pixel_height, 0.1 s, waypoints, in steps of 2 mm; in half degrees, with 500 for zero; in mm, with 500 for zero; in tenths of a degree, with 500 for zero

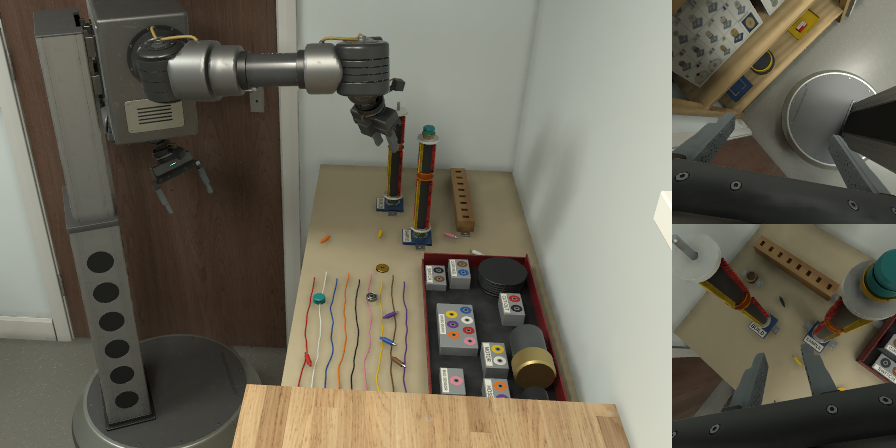R 132 787 1628, 33 88 35, 72 0 -69, 40. L -385 1006 1726, 40 89 -22, -83 25 -50, 110. Base. Camera 1814, 1 53 85, 100 -1 0

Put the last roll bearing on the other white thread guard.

R383155504499500501500 L188198404500500500500 B500500500
